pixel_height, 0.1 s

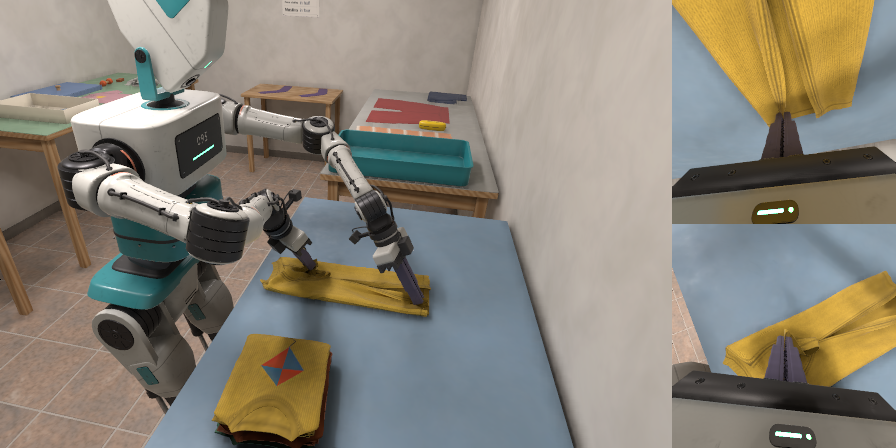R -53 656 957, 38 85 37, 69 0 -72, 3. L 219 663 832, 49 85 -20, 38 0 92, 2. Base. Camera 691, 1 49 87, 100 -3 0

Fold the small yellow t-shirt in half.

R306261051500512501497 L416296034500500500498 B500500500
